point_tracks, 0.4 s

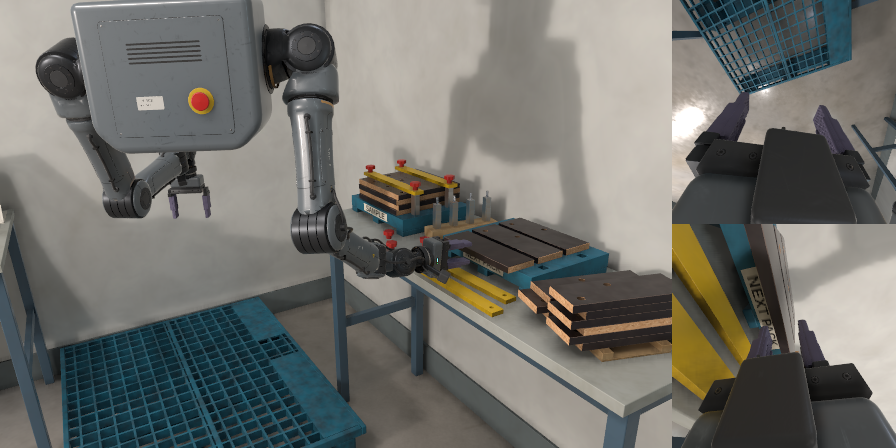R 342 75 1431, 89 -10 44, 4 -95 -30, 40. L -460 -33 1714, 5 94 34, 100 -3 -7, 94. Base. Camera 1501, -5 -94 -34
0: (426.4, 257.3, 1.378)
1: (462.0, 261.7, 1.440)
2: (464.4, 240.7, 1.422)
10: (185.5, 176.1, 1.673)
11: (208.3, 212.1, 1.710)
12: (173.3, 213.1, 1.718)
base: (0.000, 0.000, 0.000)

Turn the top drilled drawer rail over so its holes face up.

0: (432.5, 263.7, 1.394)
1: (468.6, 264.0, 1.454)
2: (469.5, 243.6, 1.433)
10: (185.6, 176.1, 1.674)
11: (208.4, 212.1, 1.710)
12: (173.4, 213.1, 1.718)
